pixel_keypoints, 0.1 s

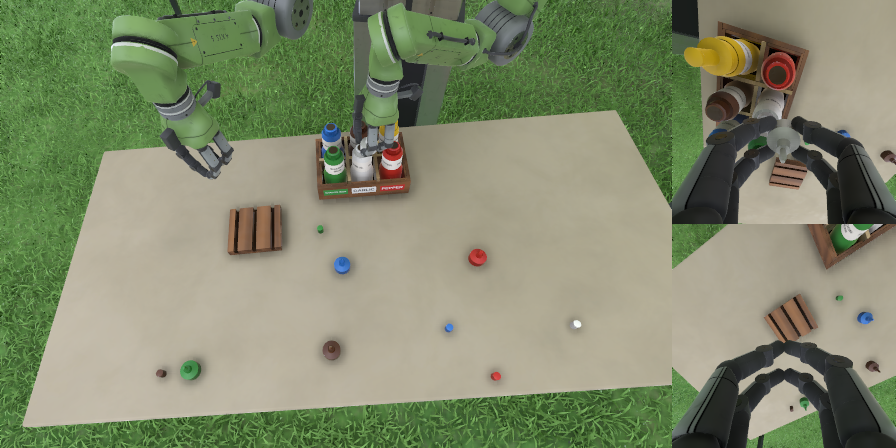R -241 -114 728, 7 48 88, 89 36 -27, 0, tips 18 -6 146, 18 7 146, -18 6 146, -18 -6 146. L 74 -178 824, -7 51 86, 30 83 -47, 15, tips 19 15 146, 18 -16 147, -18 -18 146, -18 17 146. Base. Camera 1595, -5 -47 -88

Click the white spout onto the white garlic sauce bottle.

R336338492359403494367409494t500502498i500497499m500496498r500504498 L535307521527375524525365515t500495498i500510497m500509497r500491497 B500500500
